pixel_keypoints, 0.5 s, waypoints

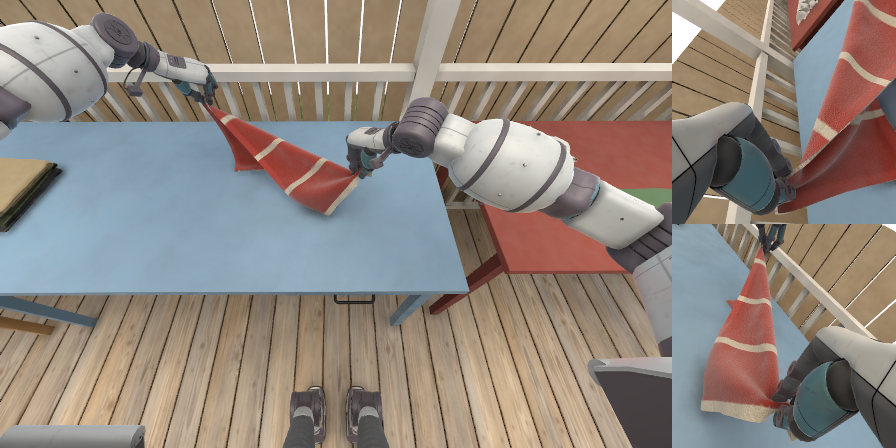R 64 -151 708, -5 47 88, -57 -74 36, 0, tips 19 45 153, 30 64 155, 5 64 155. L -413 -400 803, -9 13 99, -94 32 -12, 0, tips 21 -47 153, 30 -62 155, 6 -61 154. Base. Head 0 58. Camera 1503, 0 -53 -85

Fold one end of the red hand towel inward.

R533353555529406548524399547t507537483i498475488m502486493 L367265548377303540383300541t506464483i499526487m500511494 B500500500 E500500
